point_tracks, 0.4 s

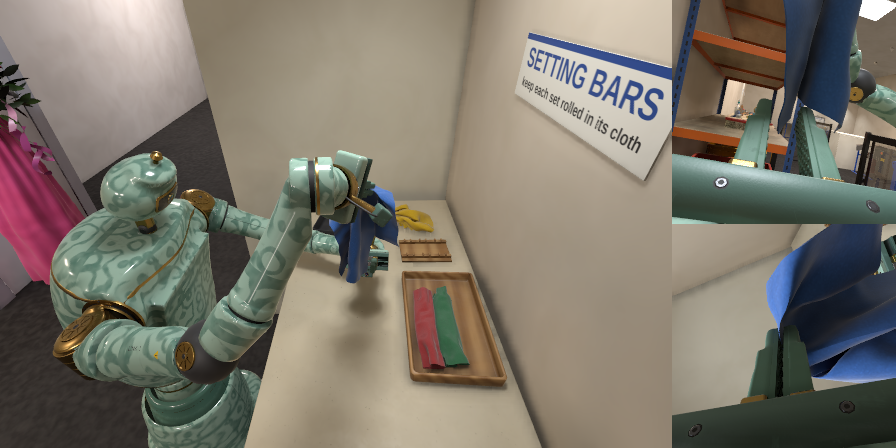R 60 -68 635, 44 -9 89, -26 94 22, 2. L 71 105 797, -14 11 -98, -99 -4 14, 22. Base. Camera 786, -5 -82 -57
0: (339.2, 186.5, 0.528)
1: (368.0, 181.6, 0.633)
2: (364.8, 192.8, 0.638)
10: (367.0, 256.3, 0.915)
11: (355.8, 266.3, 0.800)
12: (373.4, 267.3, 0.794)
base: (0.000, 0.000, 0.000)

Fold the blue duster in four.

0: (339.2, 186.4, 0.529)
1: (367.8, 182.1, 0.633)
2: (364.9, 192.2, 0.638)
10: (367.1, 256.7, 0.910)
11: (355.9, 266.8, 0.795)
12: (373.6, 267.8, 0.789)
